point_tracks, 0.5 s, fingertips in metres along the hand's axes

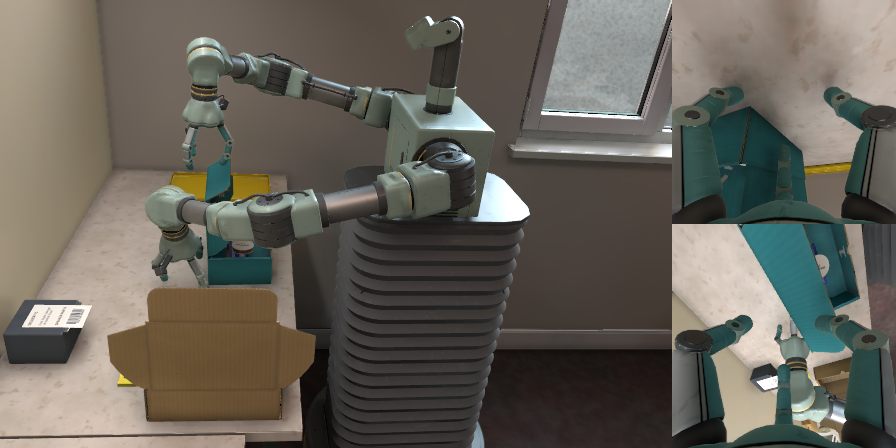R -323 -159 1457, -13 88 45, 62 43 -66, 80, tips 0 -48 147, 41 24 146, -41 24 146. L -363 118 1486, 1 67 75, -97 17 -14, 99, tips 0 57 147, 50 -29 147, -50 -29 147. Base. Camera 1627, 8 -89 -46
0: (202.8, 109.0, 1.403)
1: (191.5, 150.0, 1.490)
2: (211.1, 164.7, 1.424)
3 thumb: (0.000, -0.048, 0.147)
4 index: (0.041, 0.024, 0.146)
5 middle: (-0.041, 0.024, 0.146)
10: (177.6, 239.7, 1.396)
11: (162.8, 275.6, 1.477)
12: (211.8, 266.8, 1.494)
13 thumb: (0.000, 0.057, 0.147)
14 index: (0.050, -0.029, 0.147)
15 middle: (-0.050, -0.029, 0.147)
base: (0.000, 0.000, 0.000)

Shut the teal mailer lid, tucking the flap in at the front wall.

0: (210.8, 125.7, 1.426)
1: (199.2, 165.0, 1.513)
2: (218.8, 180.3, 1.447)
10: (181.4, 239.1, 1.398)
11: (166.3, 275.1, 1.479)
12: (215.5, 266.2, 1.496)
13 thumb: (0.000, 0.058, 0.147)
base: (0.000, 0.000, -0.001)
